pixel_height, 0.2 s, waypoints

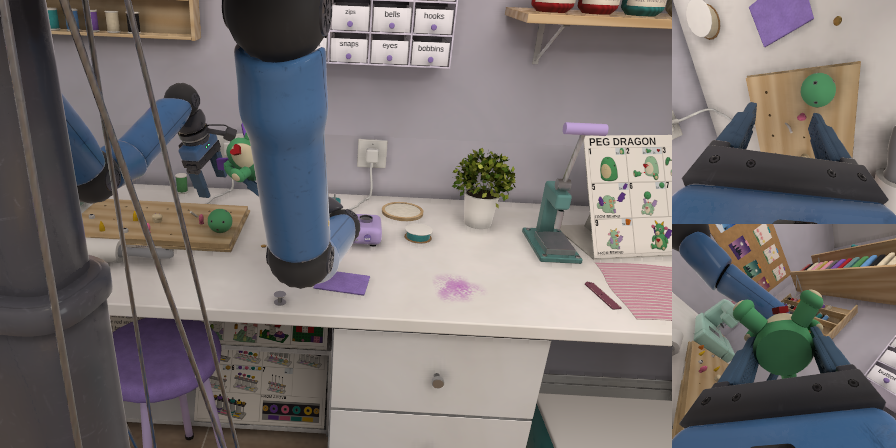R -152 380 1111, -82 -49 31, 56 -80 22, 71. L -285 496 1294, 19 95 25, -33 31 -89, 74. Base. Camera 626, 1 42 91, 100 -4 0

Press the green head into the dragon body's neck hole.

R257152269520504525490 L210185123522517515500 B500500500
